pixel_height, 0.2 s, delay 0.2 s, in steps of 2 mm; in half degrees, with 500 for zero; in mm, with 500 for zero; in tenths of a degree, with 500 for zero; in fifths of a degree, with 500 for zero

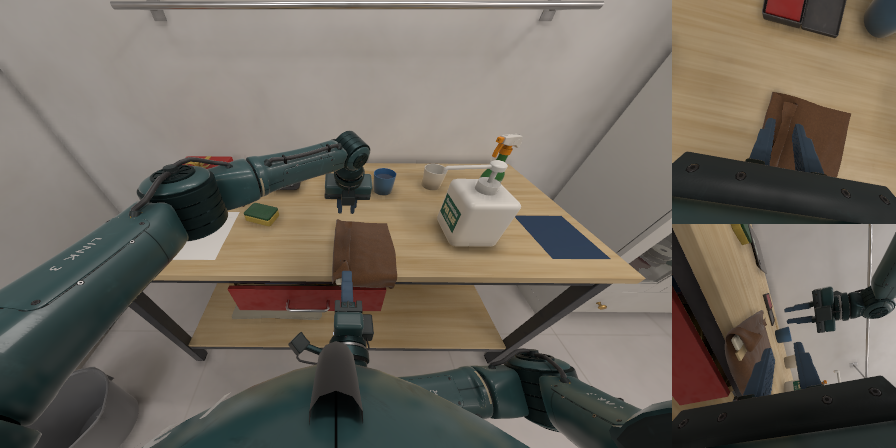R 22 411 271, 2 0 100, 1 -100 0, 27. L 29 393 500, -1 95 31, 100 1 -2, 24. Base. Head 0 42. Camera 1238, 0 67 74, 100 0 0

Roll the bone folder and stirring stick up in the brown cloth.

R345285406500500500500 L345207423 B500500500 E499500
